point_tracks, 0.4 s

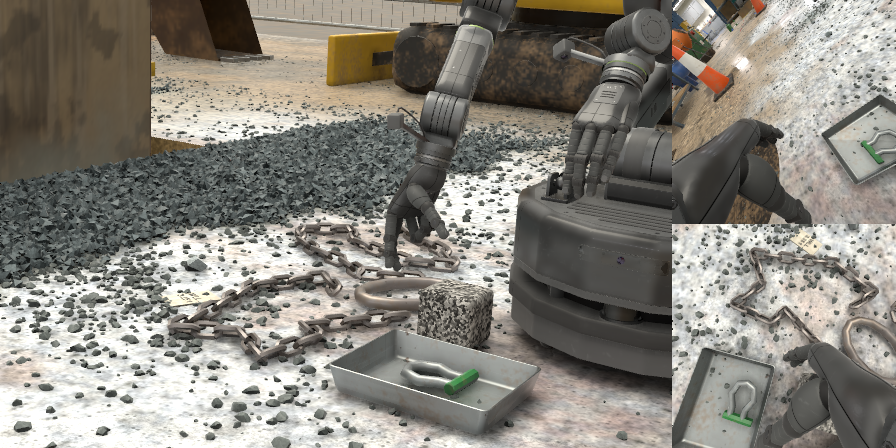R 131 38 1640, 16 89 -43, -63 42 65, 96, tips 15 -12 123, 24 106 124, 6 106 126, -10 40 66, -21 39 59. L 351 -61 1424, -5 97 25, 55 -19 81, 96, tips 15 12 123, 21 -106 124, 4 -106 125, -13 -107 122, -28 -104 102. Camera 621, 5 -97 -25
0: (402.4, 181.5, 1.692)
1: (441.3, 231.5, 1.603)
2: (392.1, 260.8, 1.678)
3: (0.015, -0.012, 0.123)
4: (0.024, 0.106, 0.124)
5: (0.006, 0.106, 0.126)
6: (-0.010, 0.040, 0.066)
7: (-0.021, 0.039, 0.059)
10: (595.4, 93.4, 1.394)
11: (600.0, 173.1, 1.472)
12: (571.1, 185.6, 1.377)
13: (0.015, 0.012, 0.123)
14: (0.021, -0.106, 0.124)
15: (0.004, -0.106, 0.125)
16: (-0.013, -0.107, 0.122)
17: (-0.028, -0.104, 0.102)

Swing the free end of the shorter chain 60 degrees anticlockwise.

0: (404.6, 182.3, 1.719)
1: (432.5, 227.2, 1.616)
2: (394.2, 260.0, 1.701)
4: (0.024, 0.106, 0.125)
5: (0.006, 0.106, 0.125)
6: (-0.010, 0.040, 0.065)
10: (595.4, 93.2, 1.394)
11: (599.9, 172.9, 1.472)
12: (570.9, 185.2, 1.377)
